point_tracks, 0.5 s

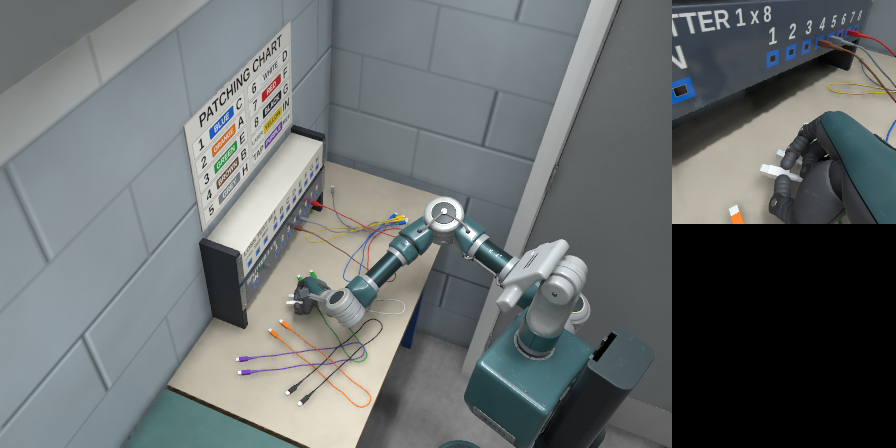R -108 210 1622, -59 52 62, -3 -78 62, 0, tips 17 35 106, 18 56 108, 7 45 63, -10 42 57, -22 41 52. Base. Camera 1345, 4 -69 -72
0: (320.1, 281.9, 1.547)
1: (293.9, 306.0, 1.615)
2: (294.0, 299.4, 1.628)
3: (0.017, 0.035, 0.106)
4: (0.018, 0.056, 0.108)
5: (0.007, 0.045, 0.063)
6: (-0.010, 0.042, 0.057)
7: (-0.022, 0.041, 0.052)
base: (0.000, 0.000, 0.000)

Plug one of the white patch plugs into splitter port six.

0: (329.9, 241.5, 1.539)
1: (303.6, 265.9, 1.612)
2: (304.6, 259.9, 1.625)
3: (0.018, 0.042, 0.103)
4: (0.020, 0.049, 0.104)
7: (-0.021, 0.041, 0.052)
